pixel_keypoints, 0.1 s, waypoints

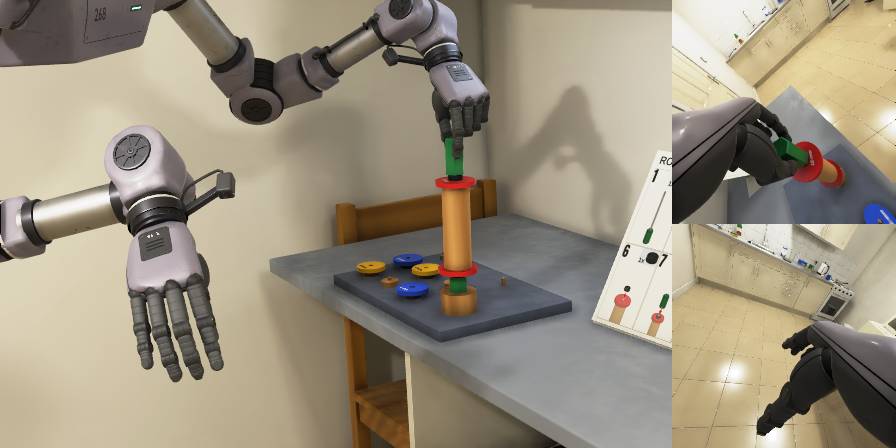R -134 129 1173, 30 94 16, 6 15 -99, 96, tips 15 -12 123, 26 105 124, 5 106 125, -16 106 122, -40 102 103. L 194 -124 1820, 7 97 25, -35 -21 91, 12, tips 14 -27 124, 22 -65 125, 5 -44 63, -12 -41 57, -27 -39 52. Base. Camera 623, -7 -97 -24

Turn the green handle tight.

R336522500 L614276500617384496618388502t502489497i499511497m500498499r500499499l500499499 B500500500
